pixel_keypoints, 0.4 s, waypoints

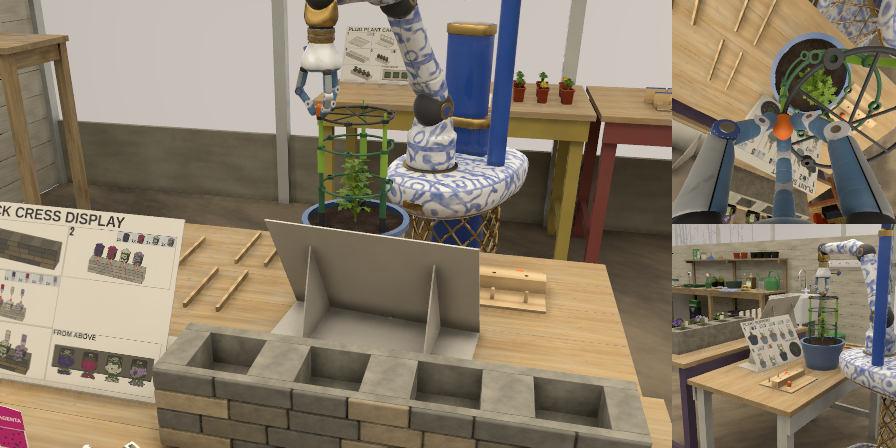R -33 -257 1508, -1 92 39, 99 7 -15, 15, tips 0 -17 146, 13 8 146, -12 7 145. Base. Camera 769, 0 -92 -39

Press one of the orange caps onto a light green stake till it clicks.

R484245499476326500494328499t500497500i502501500m499501500
